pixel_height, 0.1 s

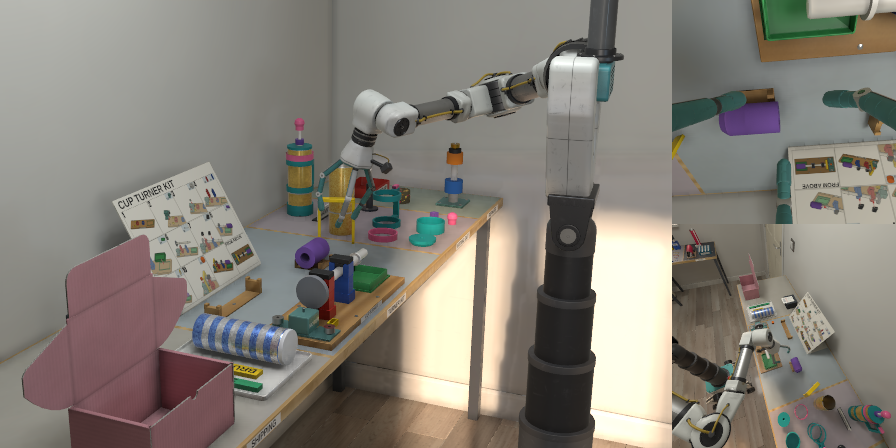R 9 703 2348, -28 95 13, -83 -17 -53, 83, tips 0 -47 199, 42 24 199, -41 24 199. Base. Camera 869, 0 30 96, 100 0 0

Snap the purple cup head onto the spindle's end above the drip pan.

R334218136518463505499t500500500i500500500m500500500 B500500500
